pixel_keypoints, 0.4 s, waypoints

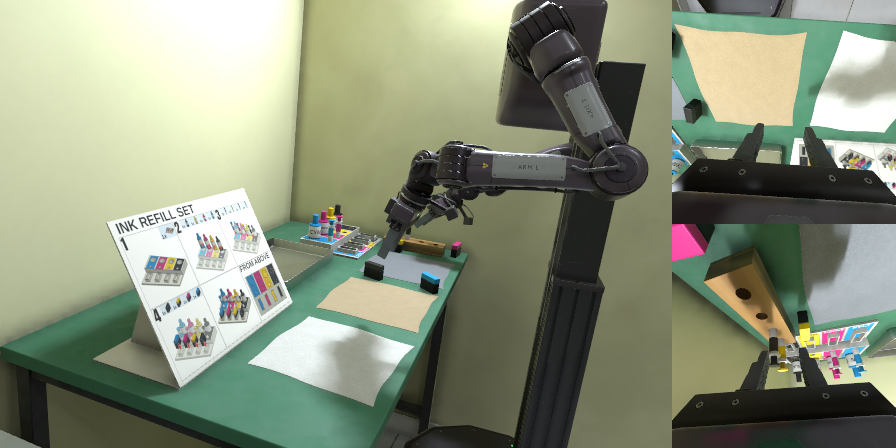R 288 -5 1704, -64 53 56, -57 16 -80, 40. L 118 57 1152, -39 85 36, -40 19 -90, 55. Base. Camera 499, 9 -97 -25

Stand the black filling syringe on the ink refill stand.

R605473521583499520575504521 L574468500 B500500500
